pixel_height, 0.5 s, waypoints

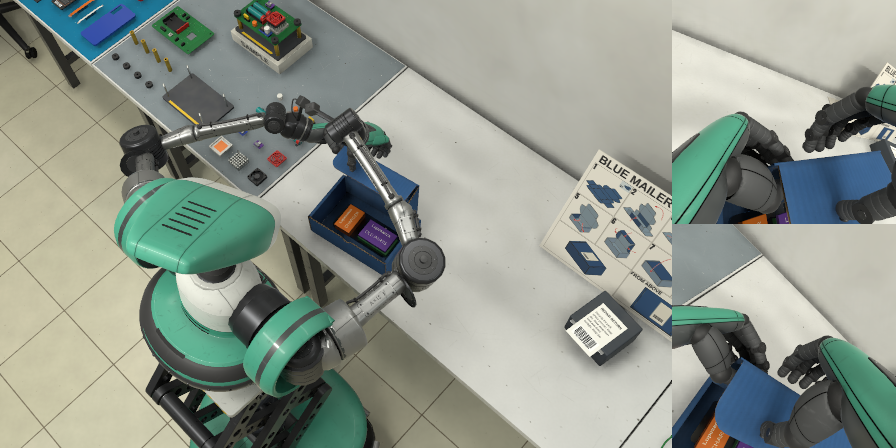R -45 1471 991, -11 98 -15, 60 18 78, 53, tips 15 11 125, 21 79 126, 4 79 125, -12 80 122, -28 82 109. L -58 1512 1014, 59 38 -71, -66 -28 -70, 5, tips 14 -37 123, 20 -55 124, 4 -59 124, -12 -61 121, -27 -62 108. Base. Camera 1699, -6 87 48, 100 7 0

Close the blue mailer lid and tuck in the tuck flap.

R362157227500500500501t500500500i500501500m500501500r500500500l500502500 L356159181501501499495t502479492i500505498m500507497r500502500l500499501 B500500500
